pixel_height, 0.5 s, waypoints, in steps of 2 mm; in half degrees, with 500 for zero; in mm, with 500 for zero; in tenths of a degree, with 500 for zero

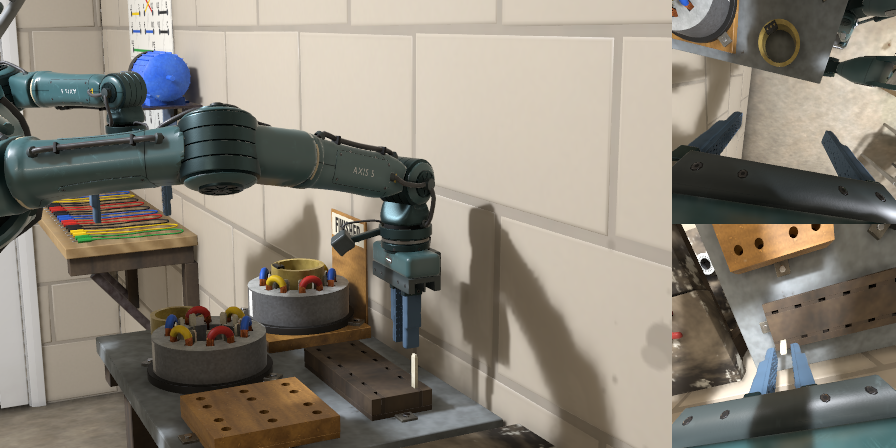R 86 415 1282, 0 100 1, -38 -1 93, 20. L -357 320 1705, 1 100 1, -92 2 -40, 110. Base. Camera 1367, 0 20 98, 100 2 0

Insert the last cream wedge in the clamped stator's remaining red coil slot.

R408335476499496500500 L131211523 B500500500
